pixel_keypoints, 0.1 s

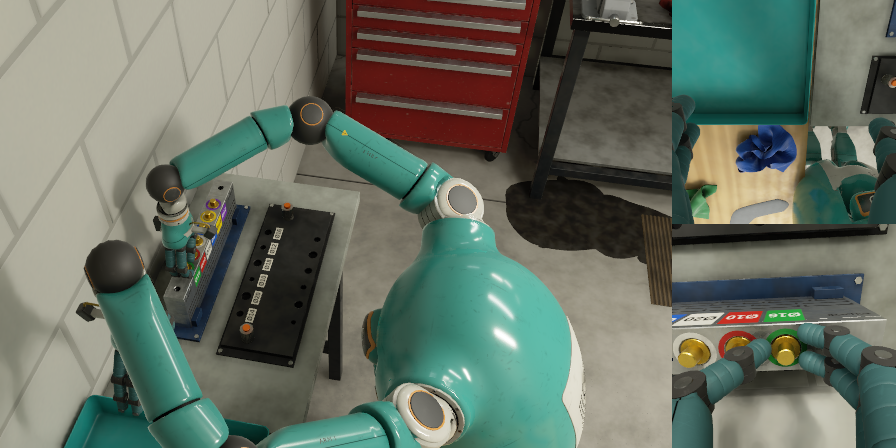R -312 83 1529, 2 67 74, -19 73 -66, 21, tips 0 -19 145, 12 18 147, -12 19 145. L -286 213 1116, 0 67 74, 24 -72 65, 126, tips 0 75 145, 12 -74 147, -12 -74 147. Base. Camera 1305, -1 -67 -74

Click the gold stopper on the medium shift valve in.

R341494497355540498348565494t500499500i500500499m500500500 L298638500 B500500500
